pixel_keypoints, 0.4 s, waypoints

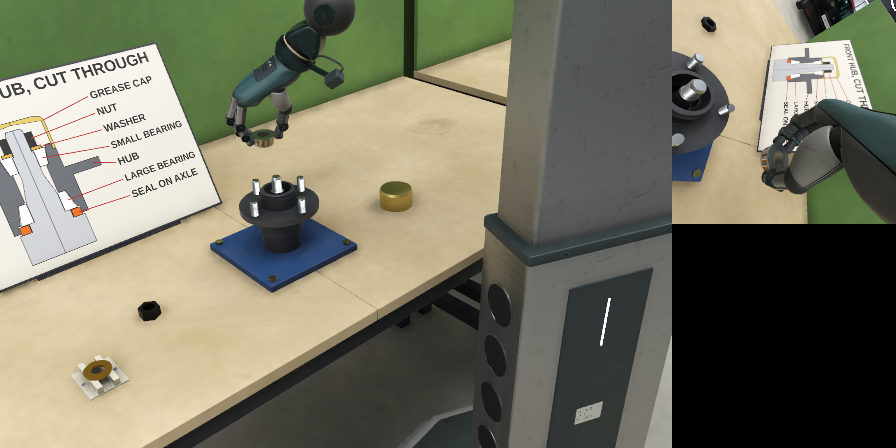R -121 -148 1155, -1 67 74, -98 14 -14, 32, tips 15 22 124, 24 68 126, 6 69 125. Base. Camera 599, -5 -86 -50

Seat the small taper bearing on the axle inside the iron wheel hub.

R436291421447384429423392424t501513498i499494499m500493498 B500500500
